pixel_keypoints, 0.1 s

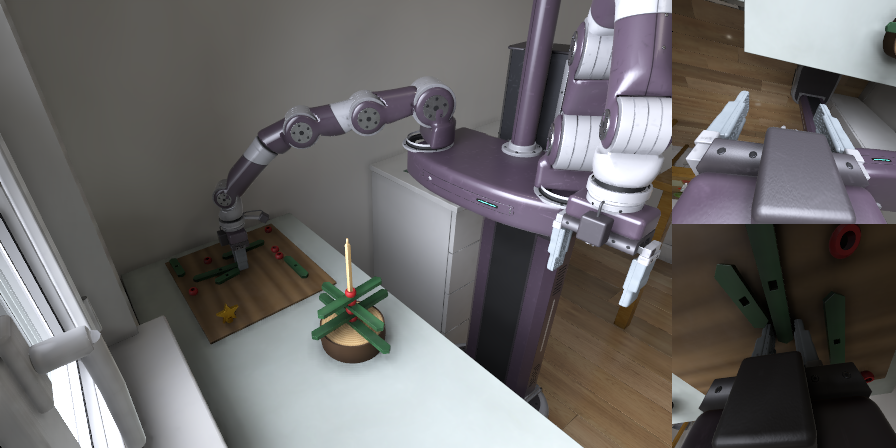R -277 110 1251, 6 85 52, -45 -44 78, 30. L 367 76 616, 6 85 52, -58 -39 72, 94. Base. Camera 1529, -6 -85 -52

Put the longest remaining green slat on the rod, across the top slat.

R395504499405562499401549499 L774468500 B500500500
